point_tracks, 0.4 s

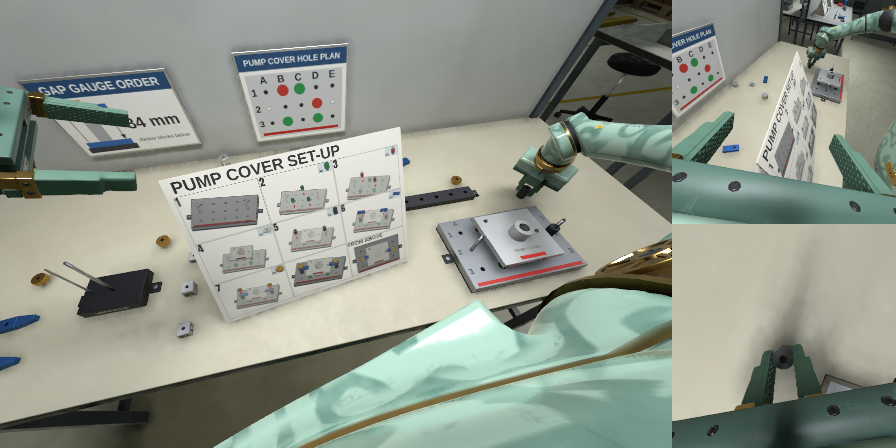R 528 -98 704, 23 38 90, 68 60 -43, 21. L -261 -93 306, 78 -9 62, 45 77 -45, 110. Base. Camera 1390, 0 -60 -80
0: (548.0, 162.0, 0.596)
1: (518.3, 183.8, 0.713)
2: (533.0, 191.8, 0.695)
10: (-52.7, 133.3, 0.233)
11: (122.2, 183.7, 0.277)
12: (115.8, 114.8, 0.336)
base: (0.000, 0.000, 0.000)

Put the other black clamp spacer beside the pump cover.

0: (550.5, 159.0, 0.589)
1: (523.7, 183.5, 0.701)
2: (531.1, 187.5, 0.692)
10: (-52.7, 133.3, 0.233)
11: (122.2, 183.7, 0.277)
12: (115.8, 114.7, 0.336)
